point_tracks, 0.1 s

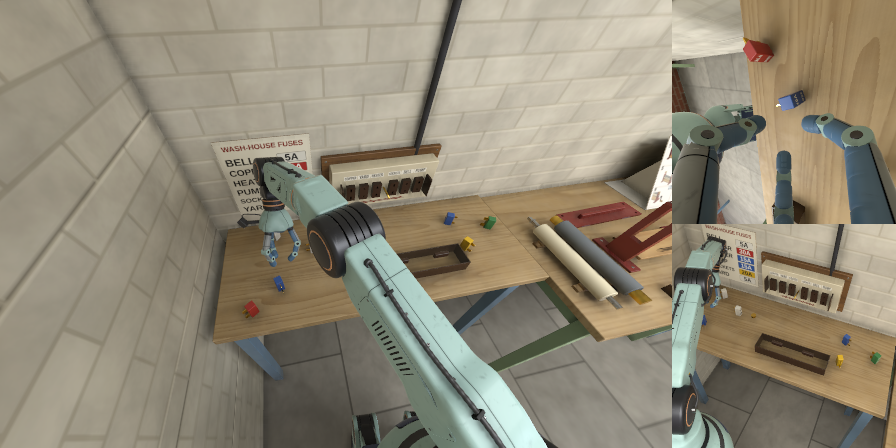R -167 99 713, 3 95 31, 37 -29 88, 45, tips 0 -31 147, 26 15 147, -26 15 147. Base. Head -3 48. Camera 1535, 0 -67 -75
0: (274.4, 217.7, 0.677)
1: (272.1, 261.1, 0.685)
2: (284.8, 252.0, 0.742)
3: (0.000, -0.031, 0.147)
4: (0.026, 0.015, 0.147)
5: (-0.026, 0.015, 0.147)
base: (0.000, 0.000, 0.000)
head: (-0.044, 0.842)

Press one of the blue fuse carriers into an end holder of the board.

0: (269.0, 224.2, 0.684)
1: (265.9, 266.7, 0.696)
2: (280.1, 257.0, 0.752)
4: (0.027, 0.015, 0.147)
5: (-0.027, 0.015, 0.147)
